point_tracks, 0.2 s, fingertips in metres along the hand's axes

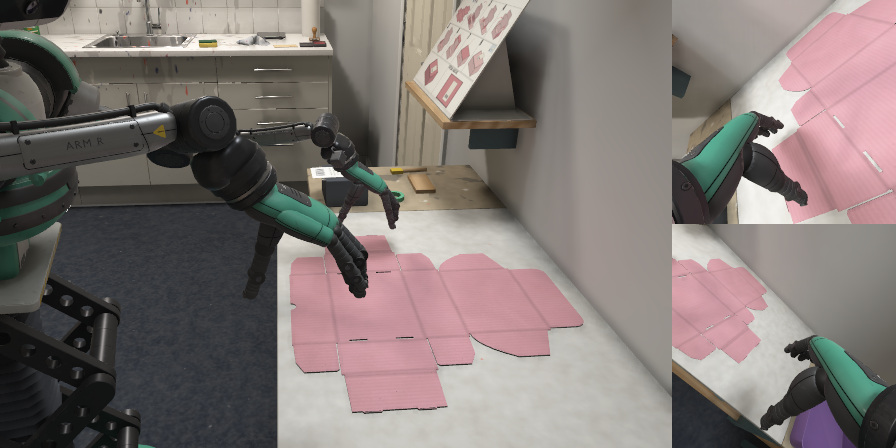R -38 69 666, -3 90 43, 97 -8 24, 96, tips 15 -12 123, 21 106 124, 4 106 125, -13 107 122, -28 104 102. L 65 -5 1263, -9 90 42, -99 -4 -13, 96, tips 15 12 123, 21 -106 124, 4 -106 125, -13 -107 122, -28 -104 102. Base. Camera 1415, 1 -90 -43
0: (302.0, 185.6, 0.614)
1: (251.1, 288.3, 0.652)
2: (350.3, 277.3, 0.680)
3 thumb: (0.015, -0.012, 0.123)
4 index: (0.021, 0.106, 0.124)
5 middle: (0.004, 0.106, 0.125)
6 ring: (-0.013, 0.107, 0.122)
7 little: (-0.028, 0.104, 0.102)
10: (371.5, 169.0, 1.212)
11: (338.5, 219.7, 1.255)
12: (391.0, 222.0, 1.270)
13 thumb: (0.015, 0.012, 0.123)
14 index: (0.021, -0.106, 0.124)
15 middle: (0.004, -0.106, 0.125)
16 ring: (-0.013, -0.107, 0.122)
17 little: (-0.028, -0.104, 0.102)
base: (0.000, 0.000, 0.000)

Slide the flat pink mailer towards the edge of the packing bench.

0: (337.0, 209.4, 0.667)
1: (287.1, 302.0, 0.707)
2: (378.7, 294.0, 0.730)
10: (377.3, 180.8, 1.224)
11: (344.8, 230.7, 1.267)
12: (396.7, 232.6, 1.282)
